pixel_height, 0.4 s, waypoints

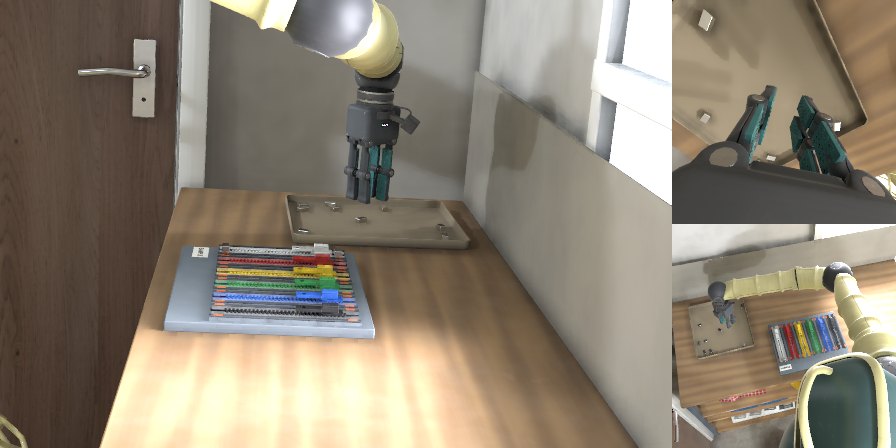R 83 433 1887, -1 100 0, -74 -1 -67, 30. Base. Camera 509, 2 26 97, 100 -6 0

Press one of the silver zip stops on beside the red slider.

R368198051501501499500 B500500500
